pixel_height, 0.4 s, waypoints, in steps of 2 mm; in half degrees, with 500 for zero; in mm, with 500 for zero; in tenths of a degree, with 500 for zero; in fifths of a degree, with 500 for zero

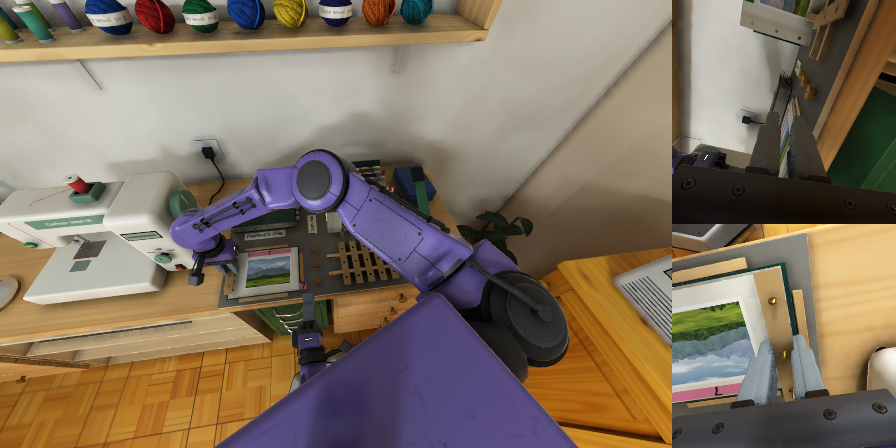R -311 614 285, 0 100 0, -99 0 -13, 20. L -75 623 198, -13 0 99, 9 100 2, 14. Base. Head -31 54. Camera 1424, 0 81 59, 100 0 0

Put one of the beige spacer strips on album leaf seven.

R232271395500499501492 L308298401500501500500 B500500500 E501500
